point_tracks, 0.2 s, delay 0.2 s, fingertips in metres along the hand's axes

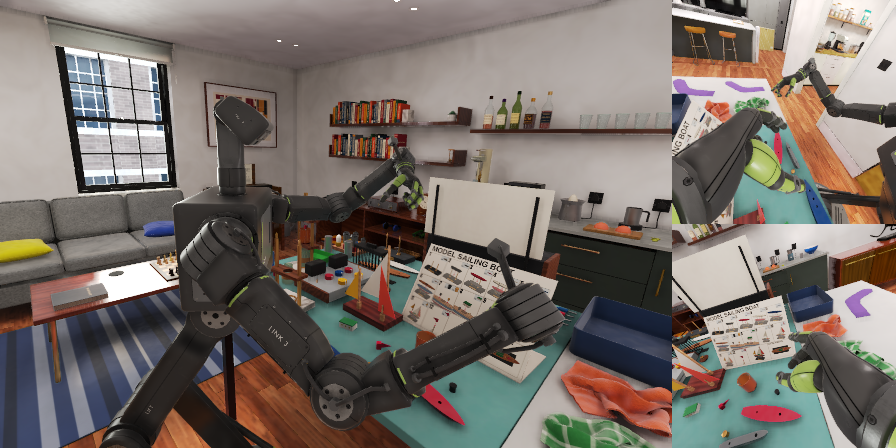R 303 183 655, -28 42 87, 94 -4 32, 40, tips 14 45 124, 24 124 115, -1 75 126, -20 85 124, -31 105 102. L 184 -69 996, -58 75 -32, -66 -20 73, 85, tips 15 4 124, 24 -94 126, 6 -98 125, -10 -40 66, -21 -39 60. Base. Camera 1404, 3 -97 -24
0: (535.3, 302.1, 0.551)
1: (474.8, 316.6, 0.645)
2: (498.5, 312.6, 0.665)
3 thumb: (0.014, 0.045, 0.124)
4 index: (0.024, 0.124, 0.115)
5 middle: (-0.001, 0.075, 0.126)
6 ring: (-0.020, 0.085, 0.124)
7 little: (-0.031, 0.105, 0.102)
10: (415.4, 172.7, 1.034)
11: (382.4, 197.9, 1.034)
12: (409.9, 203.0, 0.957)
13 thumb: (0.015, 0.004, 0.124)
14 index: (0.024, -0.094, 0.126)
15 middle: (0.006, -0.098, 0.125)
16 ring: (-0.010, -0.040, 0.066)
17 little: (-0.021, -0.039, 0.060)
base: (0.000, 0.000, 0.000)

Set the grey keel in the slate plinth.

0: (535.3, 301.9, 0.551)
1: (474.7, 316.4, 0.645)
2: (498.5, 312.4, 0.665)
3 thumb: (0.013, 0.044, 0.125)
6 ring: (-0.021, 0.084, 0.124)
7 little: (-0.029, 0.106, 0.102)
10: (415.3, 191.9, 0.991)
11: (386.7, 222.1, 1.001)
12: (401.6, 225.5, 0.939)
13 thumb: (0.015, -0.016, 0.124)
14 index: (0.024, -0.077, 0.126)
15 middle: (0.006, -0.079, 0.125)
